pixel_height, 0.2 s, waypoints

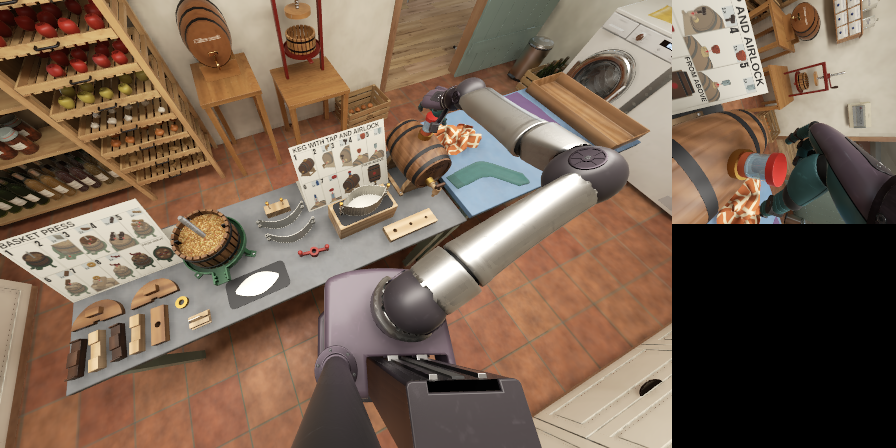R 354 562 727, 42 83 37, -68 1 74, 62, tips 15 -6 124, 15 99 125, 6 44 74, -10 40 65, -22 40 59. Base. Camera 912, 0 90 45, 100 0 0

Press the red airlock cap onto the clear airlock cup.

R431112380500500500501t499500500i500500500m500500500r500500501l500500500 B500500500
